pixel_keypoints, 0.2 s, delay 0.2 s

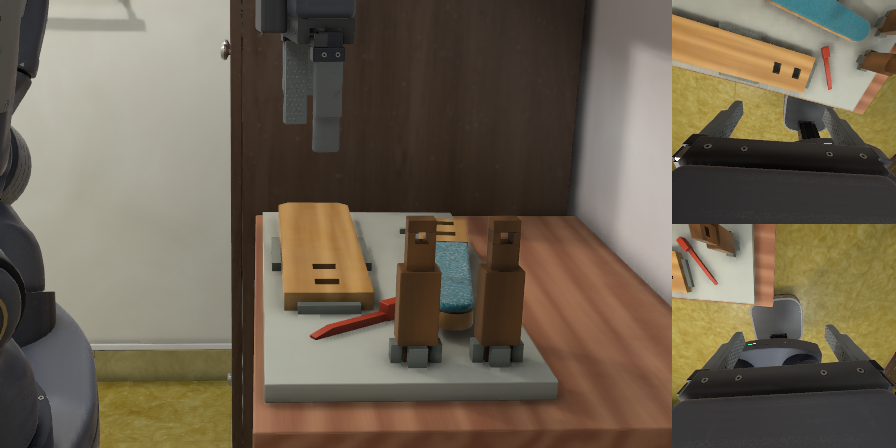R -23 -87 902, -2 96 28, 24 28 -93, 110. L -24 -159 1281, -3 96 28, 24 28 -93, 110. Camera 483, 2 -96 -28

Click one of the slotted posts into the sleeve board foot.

R475140500458328500490371500 L493163482511328488471304477
